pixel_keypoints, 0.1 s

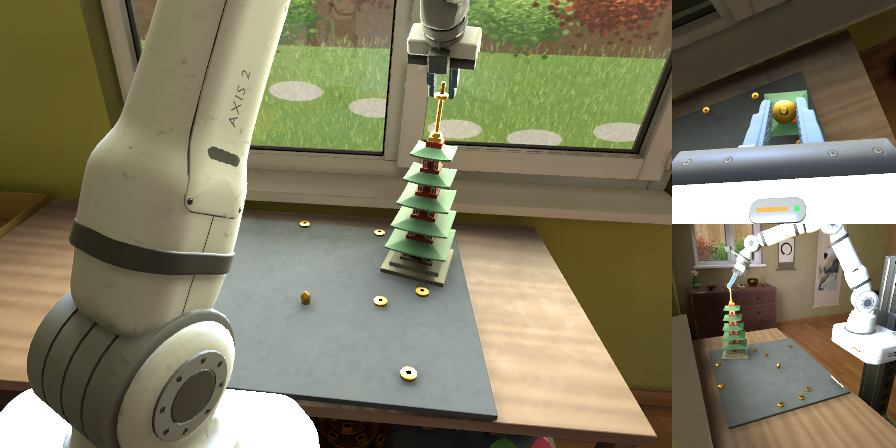R 194 -246 805, 19 48 86, 93 21 -32, 25. Base. Camera 600, 2 -86 -51

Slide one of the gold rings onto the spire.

R603252526591326522613331524 B500500500
